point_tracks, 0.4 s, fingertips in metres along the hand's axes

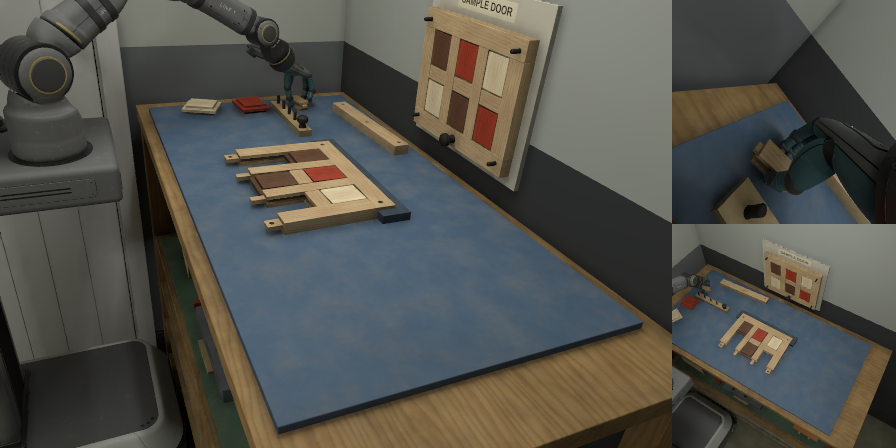R -96 -318 1466, -3 86 52, 82 -28 50, 20, tips 13 20 105, 18 52 105, 3 53 105. Base. Camera 482, 6 -87 -49
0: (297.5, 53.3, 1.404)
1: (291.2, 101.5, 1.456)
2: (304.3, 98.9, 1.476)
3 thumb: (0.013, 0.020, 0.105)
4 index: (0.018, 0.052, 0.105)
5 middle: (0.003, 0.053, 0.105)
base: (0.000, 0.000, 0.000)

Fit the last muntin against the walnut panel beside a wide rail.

0: (297.4, 48.2, 1.397)
1: (293.9, 96.2, 1.453)
2: (301.6, 94.7, 1.465)
3 thumb: (0.014, 0.035, 0.101)
4 index: (0.017, 0.041, 0.103)
5 middle: (0.003, 0.050, 0.104)
